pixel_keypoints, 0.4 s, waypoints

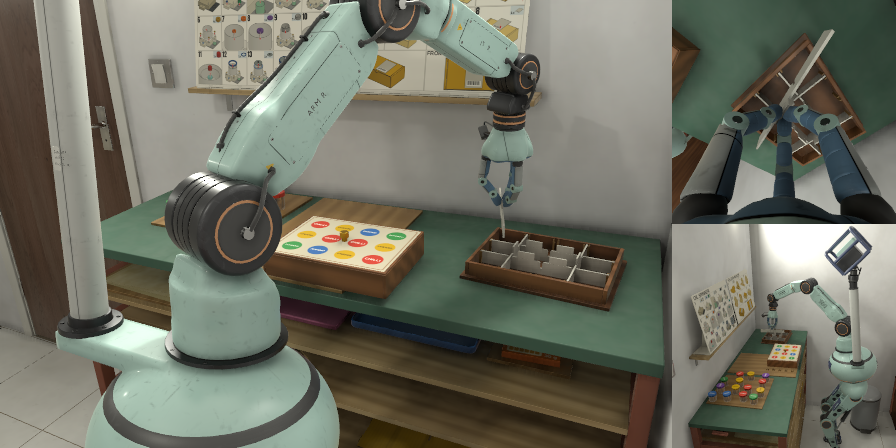R 338 -51 1152, 7 90 44, 97 4 -24, 0, tips 0 -10 147, 5 4 146, -6 4 146. Base. Camera 535, -5 -93 -37

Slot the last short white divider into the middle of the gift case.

R713398455702485458713488454t500511494i488492492m512492492 B500500500
